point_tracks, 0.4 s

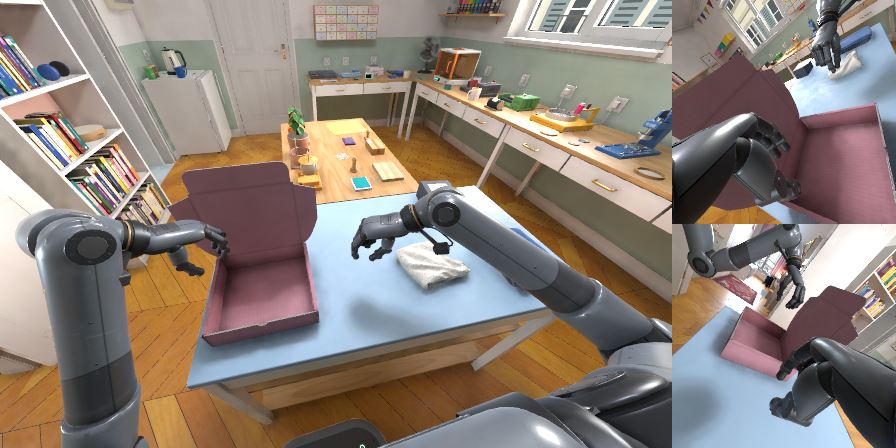R 73 77 569, -25 69 68, -96 -27 -9, 13, tips 17 26 123, 25 67 125, 6 44 75, -13 40 67. L -278 81 495, 10 65 75, -59 65 -48, 42, tips 17 -18 124, 26 -76 124, 6 -76 125, -15 -76 121. Base. Head -14 43. Camera 579, 0 -73 -68
0: (382.7, 220.4, 0.487)
1: (370.1, 255.0, 0.570)
2: (357.6, 251.6, 0.567)
3: (0.017, 0.026, 0.123)
4: (0.025, 0.067, 0.125)
5: (0.006, 0.044, 0.075)
6: (-0.013, 0.040, 0.067)
10: (174.6, 224.5, 0.405)
11: (197.0, 269.9, 0.481)
12: (221.0, 249.6, 0.510)
13: (0.017, -0.018, 0.124)
14: (0.026, -0.076, 0.124)
15: (0.006, -0.076, 0.125)
16: (-0.015, -0.076, 0.121)
base: (0.000, 0.000, 0.000)
head: (-0.250, 0.750)

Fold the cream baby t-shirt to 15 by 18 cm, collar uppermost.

0: (382.1, 220.3, 0.487)
1: (369.6, 254.9, 0.570)
2: (357.2, 251.6, 0.568)
4: (0.025, 0.067, 0.124)
5: (0.006, 0.044, 0.074)
10: (173.5, 224.9, 0.404)
11: (196.1, 270.2, 0.480)
12: (220.2, 249.9, 0.510)
13: (0.017, -0.017, 0.124)
base: (0.000, 0.000, -0.035)
head: (-0.248, 0.749)
